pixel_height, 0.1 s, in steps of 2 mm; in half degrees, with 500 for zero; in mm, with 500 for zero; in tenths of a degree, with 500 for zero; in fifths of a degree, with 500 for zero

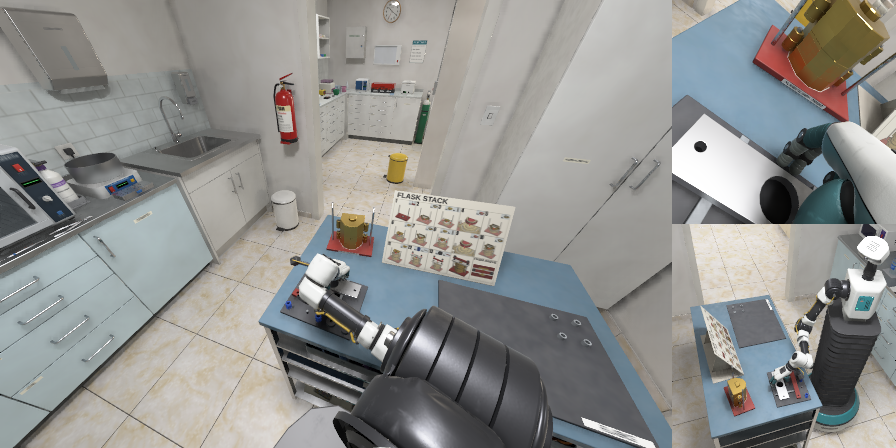R -11 673 510, 0 100 0, 37 0 93, 66, tips 15 6 125, 23 87 125, 6 88 125, -10 40 66, -22 39 59. Base. Head -51 38. Camera 1558, 0 62 79, 100 0 0

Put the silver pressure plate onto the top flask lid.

R332282442500500500494t500504500i500494500m500495500r500500500l501500499 B500500500
